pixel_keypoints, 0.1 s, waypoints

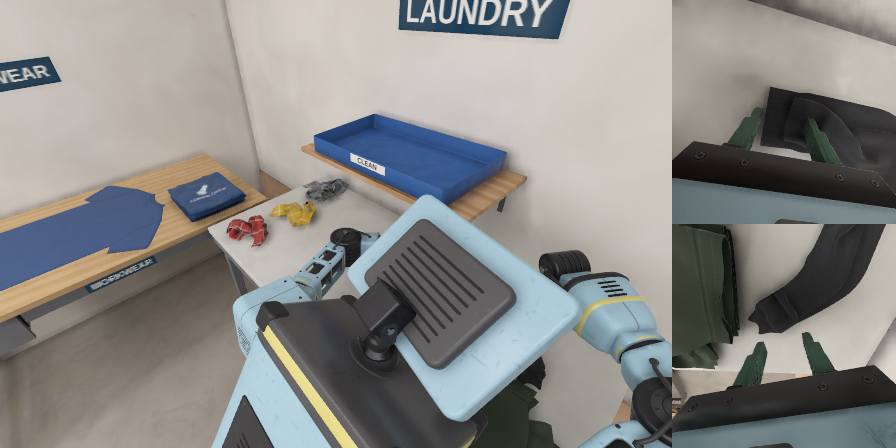R 512 262 813, 14 82 56, 52 -54 66, 50. L 434 199 1111, 48 52 71, 60 39 -70, 59. Base. Camera 860, -6 -80 -59

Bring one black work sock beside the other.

R715606501 L618563502636595502616578502 B500501500
